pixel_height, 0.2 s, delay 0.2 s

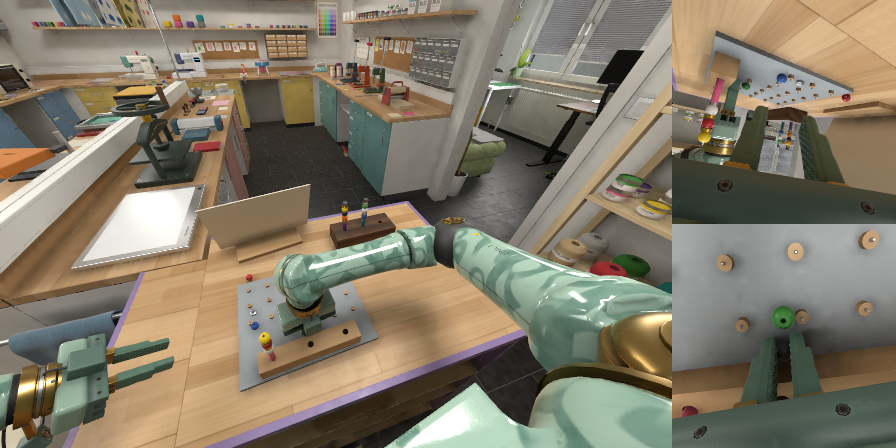R -60 530 234, 0 100 0, 91 0 42, 13. L -312 441 153, 63 57 53, -64 0 77, 30. Base. Head -25 41. Camera 552, 0 65 76, 100 0 0

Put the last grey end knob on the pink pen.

R309328037500500500488 L162354111 B500500500
